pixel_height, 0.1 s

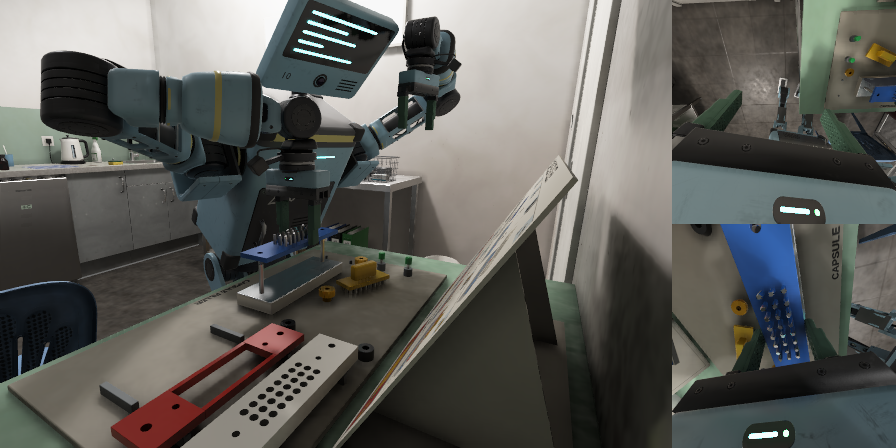R -67 174 646, 1 100 0, -86 1 50, 56. L 203 -41 940, 0 100 0, -71 0 -70, 110. Base. Camera 282, 0 23 97, 100 -2 0

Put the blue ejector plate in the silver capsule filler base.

R298240097500500501490 L416124322500500500500 B500500500
